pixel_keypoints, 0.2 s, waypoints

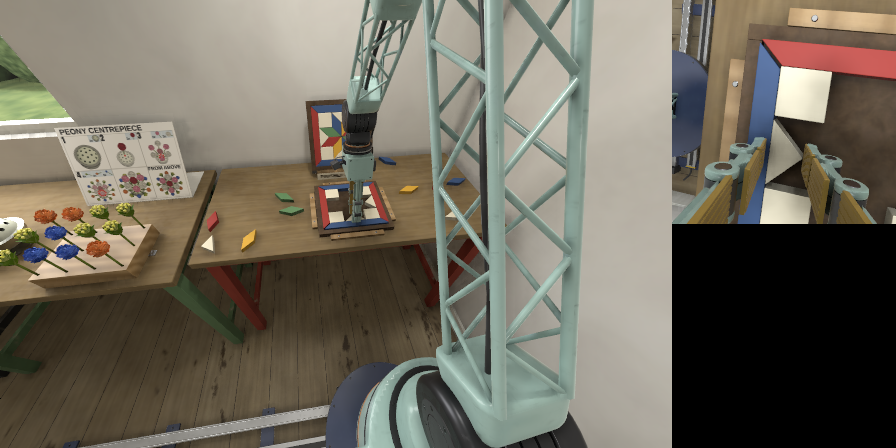R 71 -45 850, 2 78 62, -13 -62 78, 43. Base. Camera 652, 0 -67 -75

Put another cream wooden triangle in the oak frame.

R519435490520486485516469496 B500501500
